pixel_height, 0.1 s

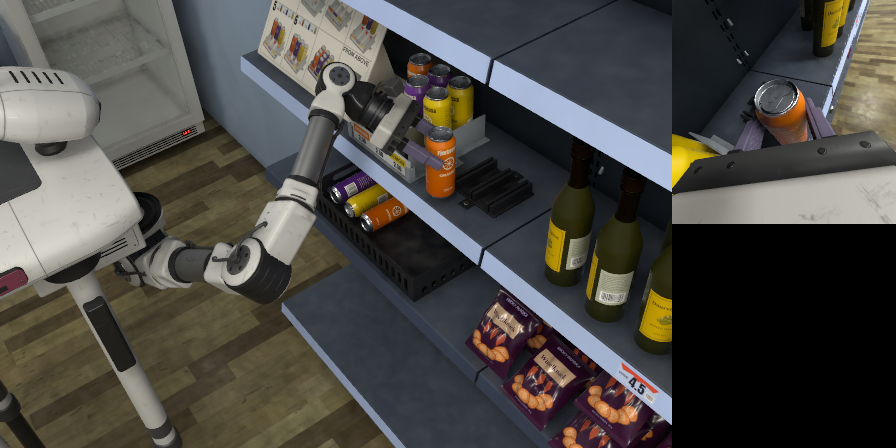R 105 794 1026, 80 49 -35, -40 0 -91, 52. Base. Camera 1259, -7 68 73, 99 11 0

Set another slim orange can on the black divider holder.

R440155456499500499490 B500500500
